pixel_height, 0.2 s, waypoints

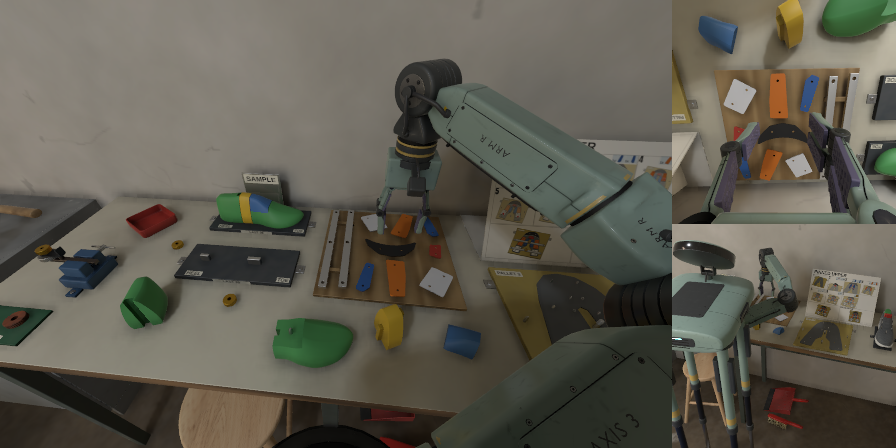R 129 329 406, 0 100 0, -99 0 14, 61. Base. Camera 491, 0 63 77, 100 0 0

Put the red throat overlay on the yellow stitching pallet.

R429232092500507500479 B500500500
